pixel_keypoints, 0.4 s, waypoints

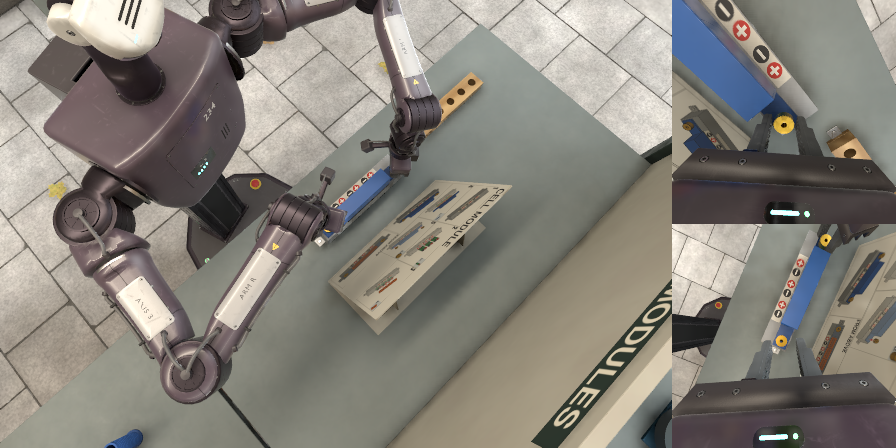R -20 -24 1002, 18 -5 98, 95 28 -16, 32. L 159 -154 1161, 0 25 97, 3 -97 25, 32. Base. Camera 1976, 0 -25 -97

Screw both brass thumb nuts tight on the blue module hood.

R490478587481497572501498580 L564386500557400500557427500 B500500500
